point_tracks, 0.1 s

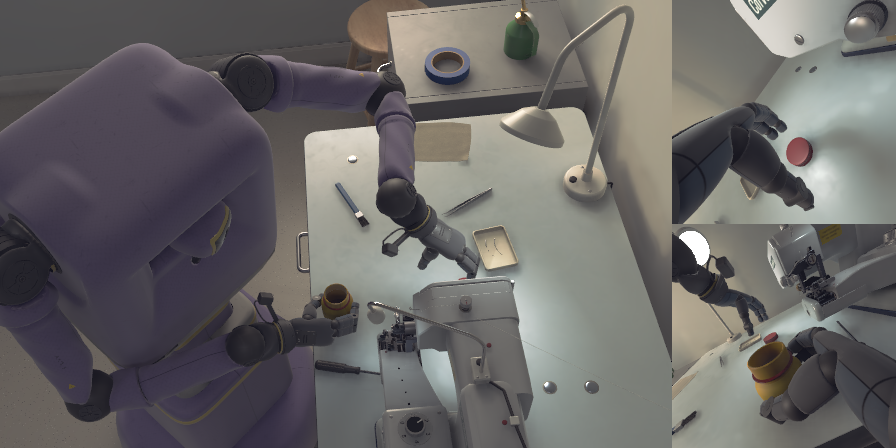R 2 158 1515, 44 -45 78, 89 31 -32, 54, tips 17 6 106, 26 76 106, 7 76 106. L 212 87 1502, 10 57 81, -95 -19 25, 79, tips 17 7 105, 26 -88 106, 7 -88 106. Camera 2111, -8 -60 -80
0: (307.2, 339.6, 1.421)
1: (318.9, 298.0, 1.527)
2: (353.3, 311.2, 1.503)
3: (0.017, 0.006, 0.106)
4: (0.026, 0.076, 0.106)
5: (0.007, 0.076, 0.106)
10: (446.6, 233.2, 1.404)
11: (420.2, 263.0, 1.514)
12: (471.1, 273.7, 1.489)
13: (0.017, 0.007, 0.105)
14: (0.026, -0.088, 0.106)
15: (0.007, -0.088, 0.106)

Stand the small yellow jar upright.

0: (315.1, 341.6, 1.429)
1: (329.9, 301.5, 1.532)
2: (357.2, 312.0, 1.513)
3: (0.017, 0.025, 0.105)
4: (0.026, 0.063, 0.105)
5: (0.007, 0.069, 0.106)
10: (452.5, 233.8, 1.407)
11: (424.1, 265.7, 1.513)
12: (475.7, 273.4, 1.494)
14: (0.026, -0.087, 0.107)
